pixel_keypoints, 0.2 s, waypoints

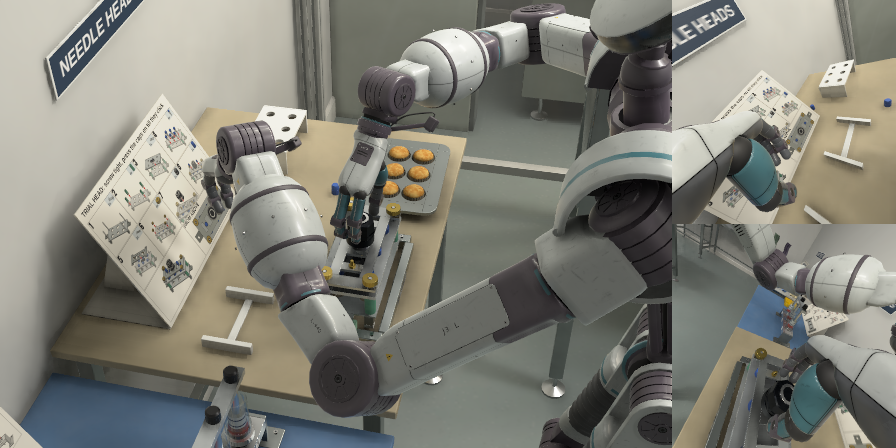R 51 -8 1844, 0 76 65, -53 55 -65, 67, tips 22 15 153, 34 102 155, 9 102 154. L -201 -26 1850, 2 77 64, 61 50 -62, 38, tips 21 -29 153, 34 -87 154, 9 -87 154. Base. Camera 1349, -3 -77 -64

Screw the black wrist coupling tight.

R525417501528473501520512499t500499500i500499500m500499500 L390403500403488501389468499t500500500i499500500m500500500 B500500500
